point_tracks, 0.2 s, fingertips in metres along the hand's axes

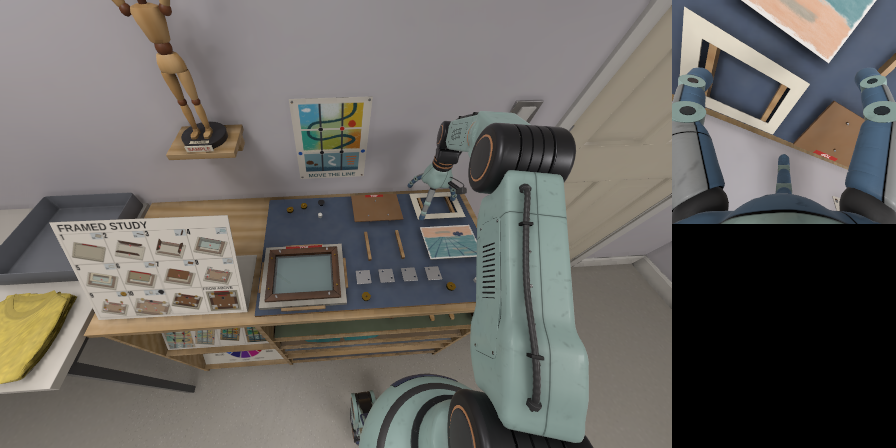R 324 -85 876, 1 61 79, -100 6 -3, 142, tips 0 -88 143, 76 44 144, -76 44 143. Base. Camera 737, 0 -61 -80
0: (437.8, 172.3, 0.781)
1: (449.8, 197.3, 0.878)
2: (404.4, 200.1, 0.873)
3 thumb: (0.000, -0.088, 0.143)
4 index: (0.076, 0.044, 0.144)
5 middle: (-0.076, 0.044, 0.143)
base: (0.000, 0.000, 0.000)

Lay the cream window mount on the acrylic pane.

0: (450.1, 167.0, 0.799)
1: (460.1, 192.0, 0.898)
2: (415.7, 194.5, 0.892)
5 middle: (-0.077, 0.044, 0.143)
